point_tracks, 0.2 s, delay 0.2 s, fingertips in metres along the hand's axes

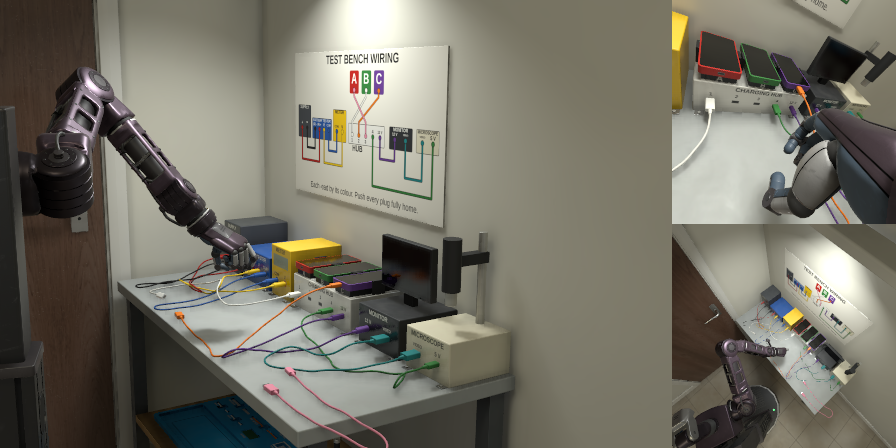R -209 100 1605, 6 91 41, 99 1 -17, 14, tips 14 21 90, 15 58 92, 5 36 62, -8 34 55, -18 33 49. Base. Camera 523, 0 -98 -19
0: (228.0, 218.8, 1.555)
1: (227.0, 271.0, 1.608)
2: (242.6, 271.4, 1.602)
3 thumb: (0.014, 0.021, 0.090)
4 index: (0.015, 0.058, 0.092)
5 middle: (0.005, 0.036, 0.062)
6 ring: (-0.008, 0.034, 0.055)
7 little: (-0.018, 0.033, 0.049)
base: (0.000, 0.000, 0.000)

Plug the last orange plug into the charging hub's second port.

0: (209.1, 219.5, 1.574)
1: (203.6, 270.8, 1.626)
2: (219.7, 270.1, 1.630)
